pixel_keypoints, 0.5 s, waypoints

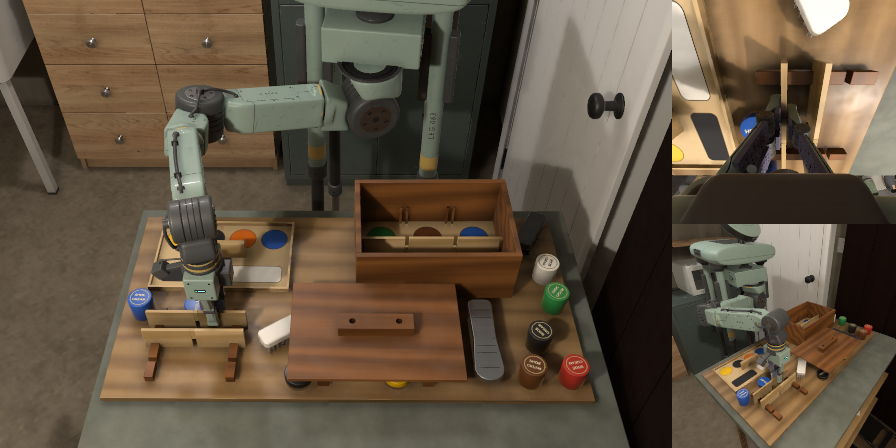R -220 162 1292, 1 69 72, -1 72 -69, 5. Base. Camera 1097, -1 -69 -72

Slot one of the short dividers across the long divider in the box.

R370522458380586460378599462
